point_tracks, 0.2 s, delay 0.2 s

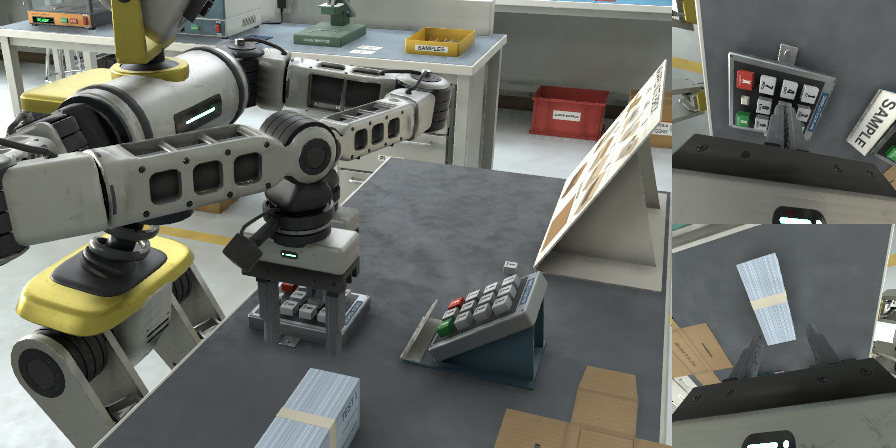R -35 118 825, 1 91 41, -93 -15 35, 60. L -27 89 1104, 1 91 41, 93 15 -35, 4. Base. Camera 588, -1 -91 -41
0: (298.2, 231.3, 0.775)
1: (336.9, 342.2, 0.811)
2: (267.8, 327.4, 0.839)
10: (313.5, 208.3, 1.054)
11: (323.3, 288.0, 1.100)
12: (308.0, 285.1, 1.108)
base: (0.000, 0.000, 0.000)

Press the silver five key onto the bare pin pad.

0: (298.2, 231.4, 0.775)
1: (336.8, 342.2, 0.811)
2: (267.7, 327.4, 0.839)
10: (313.7, 212.7, 1.057)
11: (324.5, 292.2, 1.102)
12: (307.1, 288.9, 1.111)
